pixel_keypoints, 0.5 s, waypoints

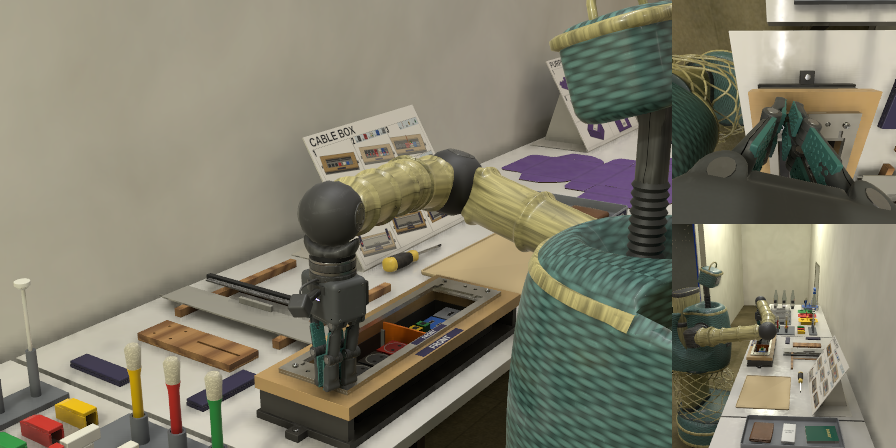R -1 206 1347, 2 95 30, -59 -23 78, 7. Base. Camera 698, -2 -95 -30

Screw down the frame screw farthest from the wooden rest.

R496596508495720509501711506 B501500500
